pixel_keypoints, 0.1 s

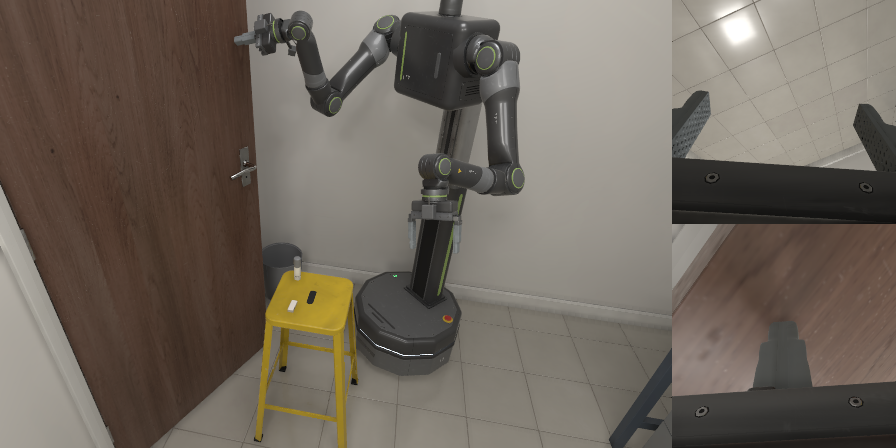R -302 -572 1293, -95 7 31, -1 97 -25, 0. L 259 59 1097, 2 99 14, 81 6 -58, 110. Camera 1660, 4 -85 -53

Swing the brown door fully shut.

R432212507399219508398230506 L597464500
